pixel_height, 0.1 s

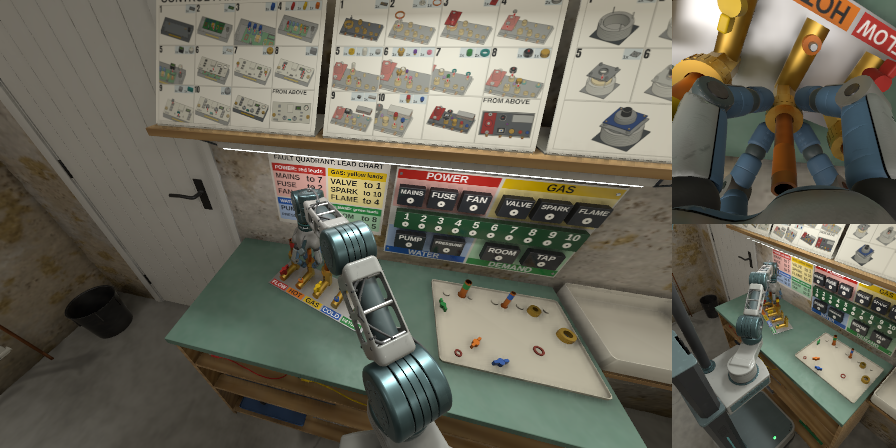R -96 648 618, 0 100 0, -64 0 77, 32, tips 0 -26 157, 27 0 157, 0 25 157, -24 0 158. Base. Camera 736, 0 61 79, 100 0 0

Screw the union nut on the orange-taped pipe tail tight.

R309259087500503500498t500503498i495500498m500495498r506500498 B500500500
